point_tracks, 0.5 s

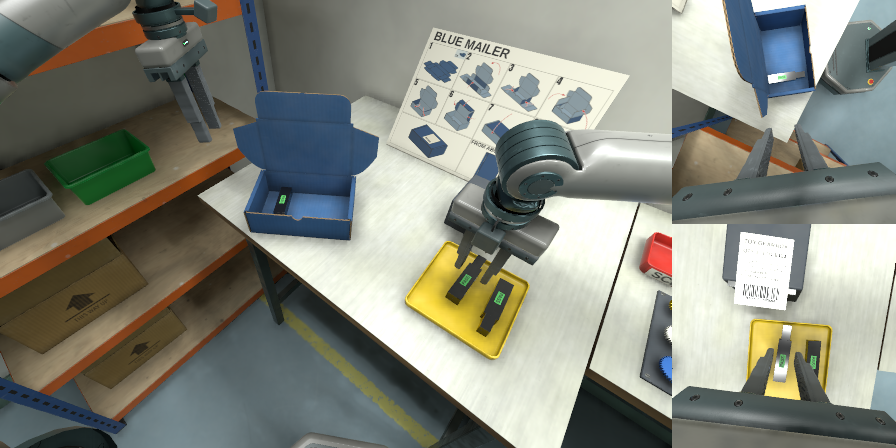R 247 79 563, 10 58 81, 74 50 -44, 38. L -250 -187 617, 10 69 72, -11 73 -68, 40. Base. Head 9 48. Camera 526, 0 -66 -75
0: (494.0, 229.5, 0.466)
1: (458.1, 258.2, 0.576)
2: (488.6, 276.5, 0.551)
10: (179.7, 63.4, 0.530)
11: (201.5, 136.1, 0.597)
12: (213.2, 120.0, 0.637)
base: (0.000, 0.000, 0.000)
head: (0.150, 0.841)

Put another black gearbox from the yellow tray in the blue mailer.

0: (486.5, 242.2, 0.490)
1: (462.6, 273.3, 0.592)
2: (472.7, 279.5, 0.583)
10: (179.8, 63.4, 0.530)
11: (201.6, 136.1, 0.597)
12: (213.2, 120.0, 0.637)
head: (0.151, 0.843)
